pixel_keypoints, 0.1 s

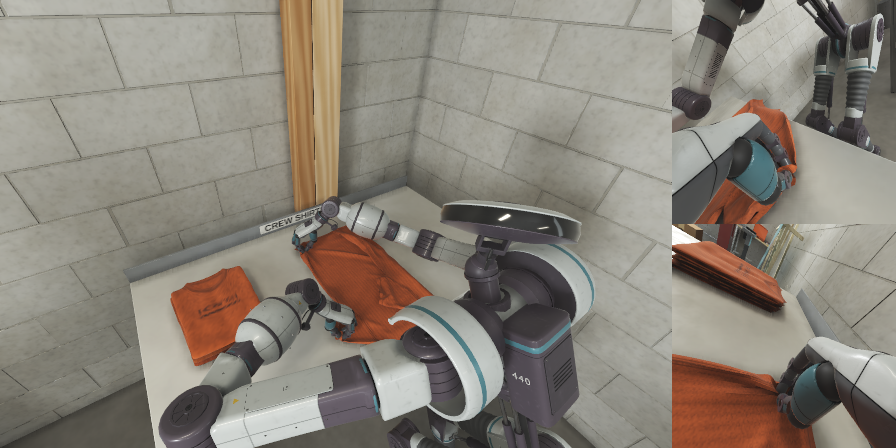R -145 116 1453, -7 79 61, -99 4 -17, 0, tips 23 52 149, 30 70 152, 6 73 152. L 16 392 1103, 2 78 62, -99 10 -9, 0, tips 23 -51 149, 30 -71 152, 6 -73 152. Base. Camera 1004, 2 -79 -61

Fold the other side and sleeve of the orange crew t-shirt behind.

R470506500472535500467535500t501507498i499492498m500497500 L504632502503662502505661501t500492498i499507498m500502500 B500500500
